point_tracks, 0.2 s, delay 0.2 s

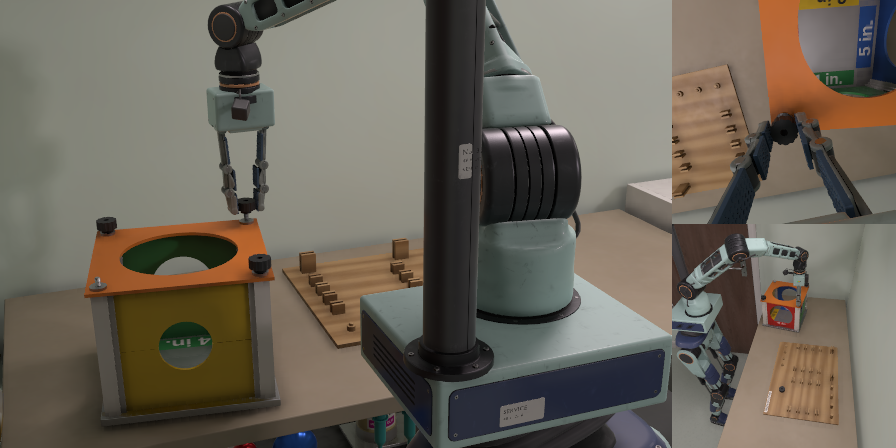R -148 -42 1459, 2 94 34, -93 14 -34, 30. Base. Camera 696, -2 -94 -33
0: (240.8, 125.8, 1.418)
1: (259.4, 195.5, 1.468)
2: (229.6, 199.5, 1.451)
base: (0.000, 0.000, 0.000)

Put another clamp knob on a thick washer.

0: (240.5, 127.2, 1.419)
1: (250.0, 199.4, 1.457)
2: (238.9, 198.3, 1.463)
